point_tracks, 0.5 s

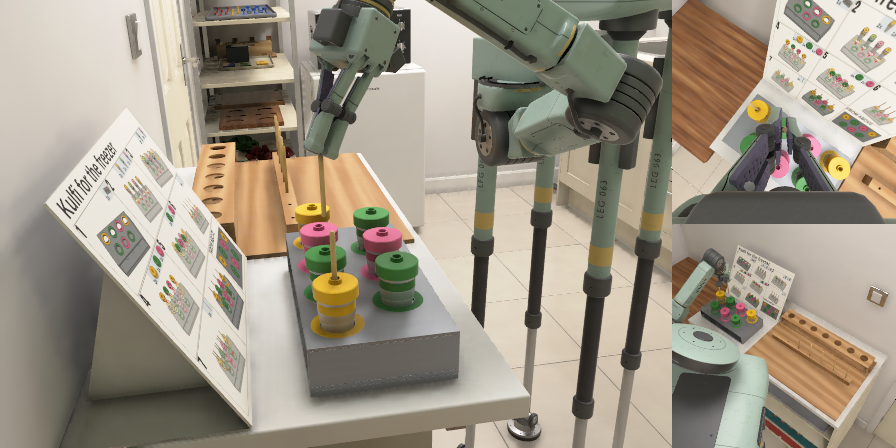R -19 -97 714, -32 95 2, -69 -25 69, 5. Base. Camera 1296, -4 -93 -37
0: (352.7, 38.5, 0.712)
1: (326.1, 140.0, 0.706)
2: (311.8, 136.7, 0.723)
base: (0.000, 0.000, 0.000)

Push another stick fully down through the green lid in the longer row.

0: (352.5, 50.6, 0.717)
1: (324.6, 151.1, 0.713)
2: (313.1, 148.2, 0.726)
